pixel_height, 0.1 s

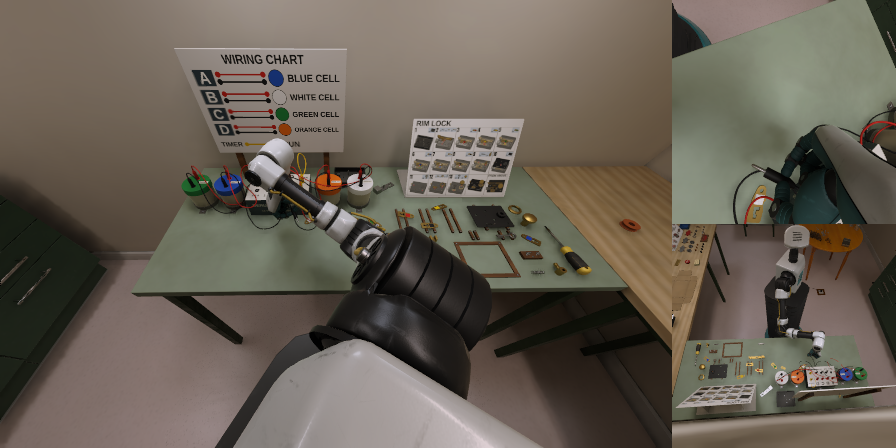R -136 553 507, 47 84 27, -80 54 -27, 0, tips 18 36 106, 19 56 108, 6 45 63, -10 43 56, -22 41 51. Base. Head -60 50. Camera 657, 0 77 64, 100 -1 0

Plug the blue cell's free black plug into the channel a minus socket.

R282200130528533510500t502514491i503484489m500499500r500500500l500500500 B500500500
